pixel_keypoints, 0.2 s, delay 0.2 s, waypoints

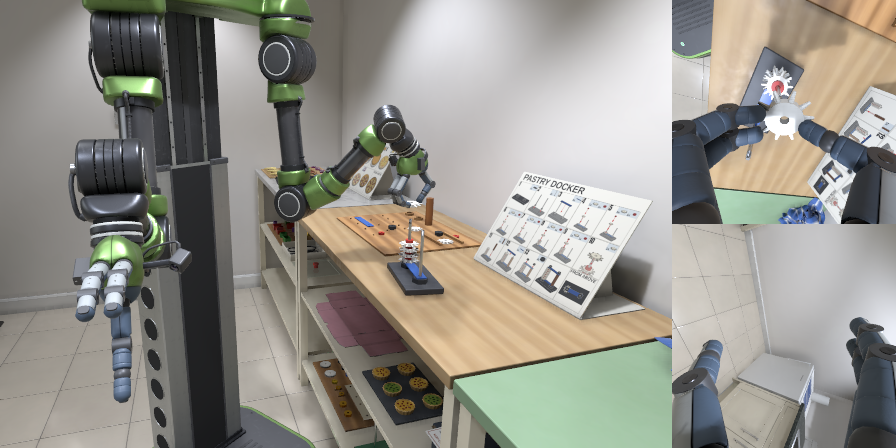R -230 130 484, 28 66 -70, 15 -75 -65, 126, tips 0 -75 146, 12 74 147, -12 74 147. L 208 -50 1269, 7 95 31, 86 -21 47, 30, tips 0 22 129, 12 -25 130, -12 -26 130. Base. Camera 482, 1 -96 -26

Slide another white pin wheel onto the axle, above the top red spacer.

R283562499287743499265621499i500500500m500500500 L574412501580476498569479504t500498499i500503499m500502499 B500500500
